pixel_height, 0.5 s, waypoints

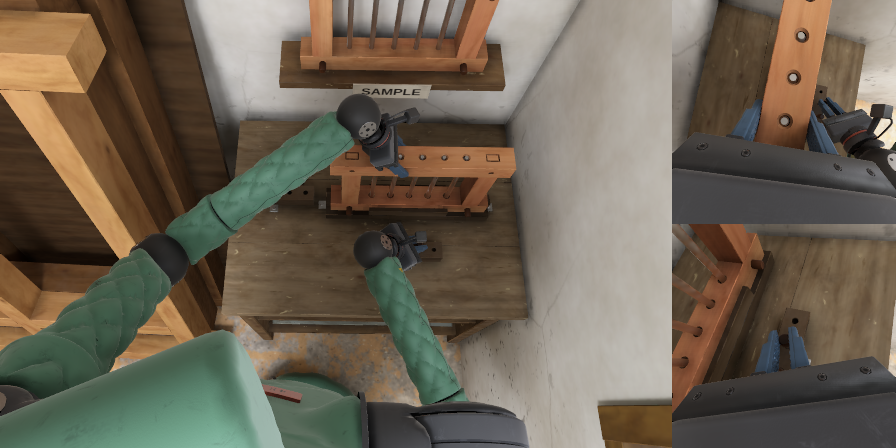R 219 1185 393, 64 71 30, 43 0 -90, 14. L 156 999 535, 52 85 -1, -2 0 -100, 56. Base. Camera 1271, 0 94 35, 100 0 0

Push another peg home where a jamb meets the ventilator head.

R422238129502502501486 L401160271500500500490 B500500500
